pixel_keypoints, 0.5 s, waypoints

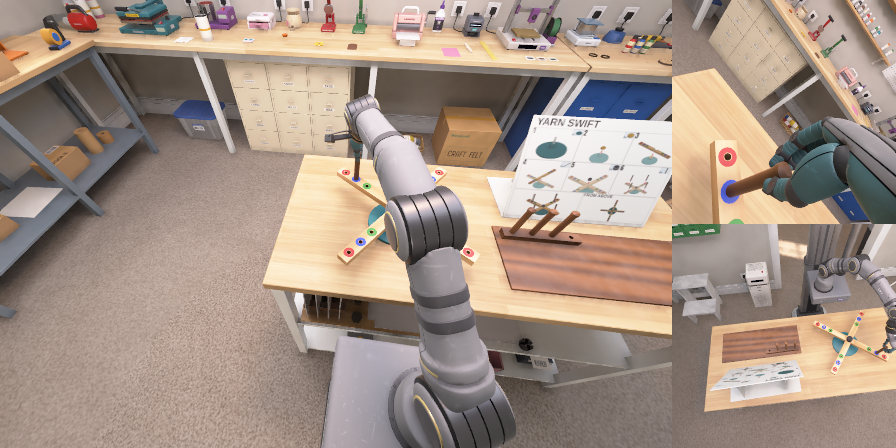R 64 -199 757, 7 61 79, 8 -79 60, 9, tips 13 28 105, 20 51 105, 5 49 106. Base. Head 8 52. Camera 643, 0 -61 -79

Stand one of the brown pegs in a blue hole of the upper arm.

R521339500521403496521390504t500493500i500507500m500508500 B500500500
